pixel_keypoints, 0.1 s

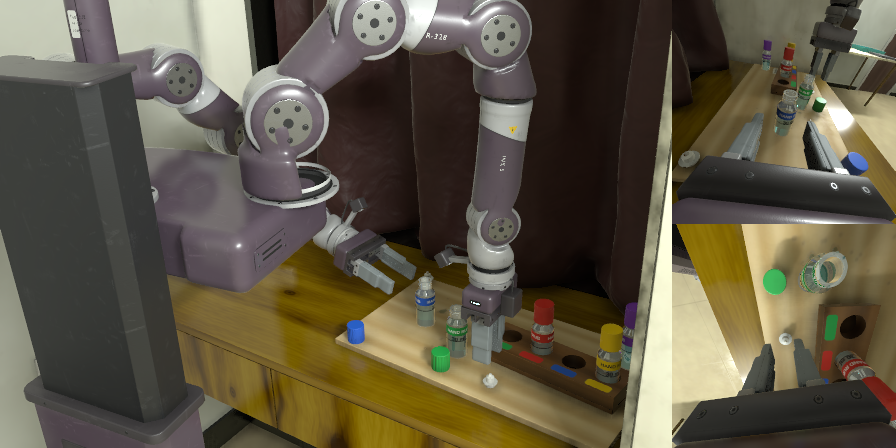R 238 196 1179, 5 91 42, 59 -36 72, 29. L 116 100 1399, 73 48 -49, -67 35 -65, 57. Base. Camera 770, -6 -91 -42

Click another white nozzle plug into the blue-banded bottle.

R653591502644700504656679501 L516534497 B500500500
